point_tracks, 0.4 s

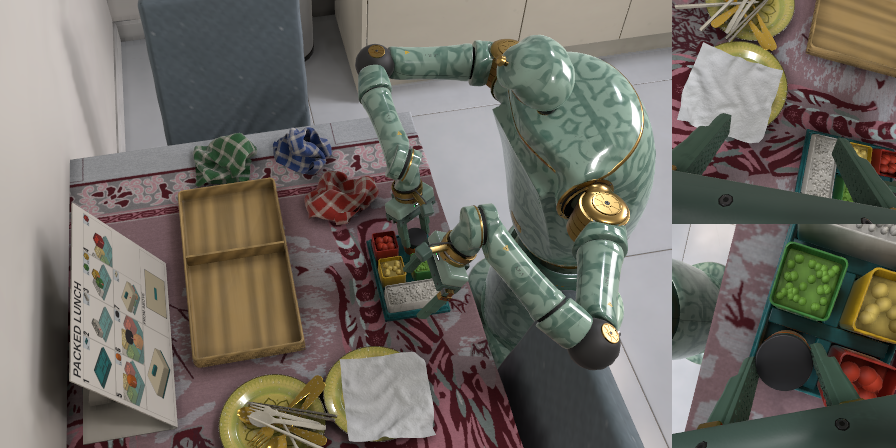R 185 26 1974, 19 75 63, -76 52 -39, 51. L 160 130 1664, -49 60 63, -19 -78 60, 100. Base. Camera 1629, -1 -61 -79
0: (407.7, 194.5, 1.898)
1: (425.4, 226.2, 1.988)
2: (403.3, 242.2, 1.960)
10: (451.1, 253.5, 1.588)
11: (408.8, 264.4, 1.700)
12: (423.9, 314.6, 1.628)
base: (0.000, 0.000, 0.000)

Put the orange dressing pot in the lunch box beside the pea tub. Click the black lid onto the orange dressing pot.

0: (407.8, 196.5, 1.903)
1: (423.9, 229.1, 1.991)
2: (404.9, 242.9, 1.967)
10: (451.0, 253.4, 1.588)
11: (408.7, 264.3, 1.700)
12: (423.8, 314.6, 1.628)
